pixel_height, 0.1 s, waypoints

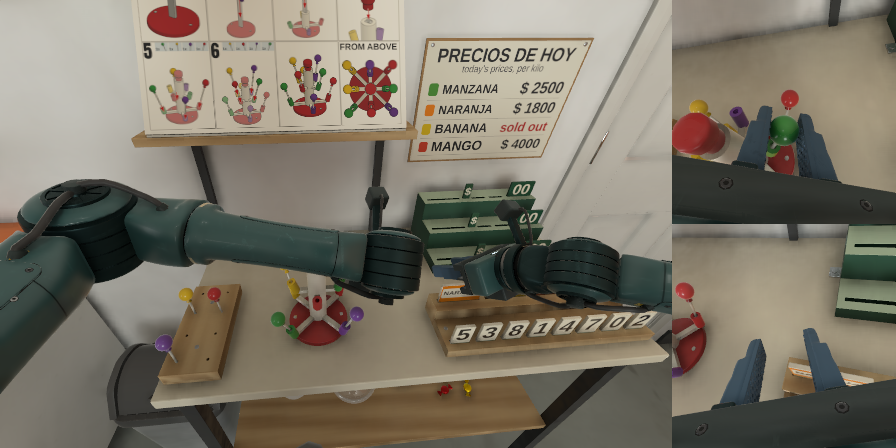R 208 362 375, -35 64 69, 89 0 45, 37. L 30 336 374, -13 64 75, 94 32 -11, 24. Base. Head -5 35. Camera 499, 0 58 82, 100 0 0

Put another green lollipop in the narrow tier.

R448266136 L351257161500500499513 B501501500 E503500
